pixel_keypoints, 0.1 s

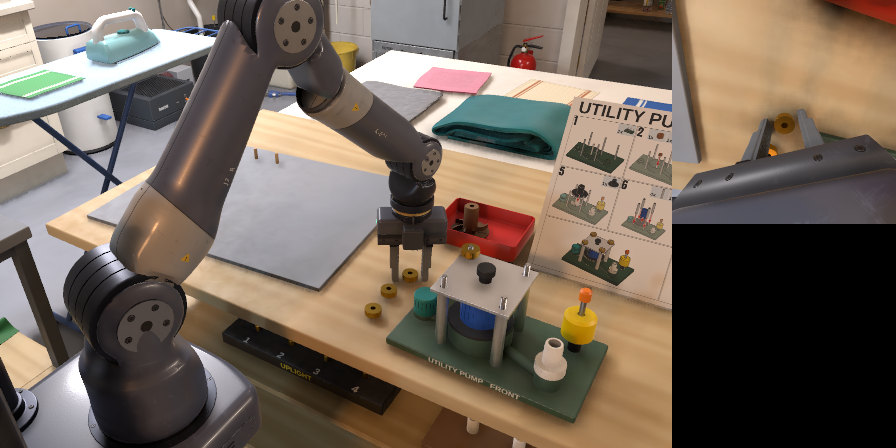R 127 84 1062, 4 85 53, 100 -1 -5, 39. Base. Camera 651, -4 -85 -53

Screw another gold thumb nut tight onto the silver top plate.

R574482500566572499577572501
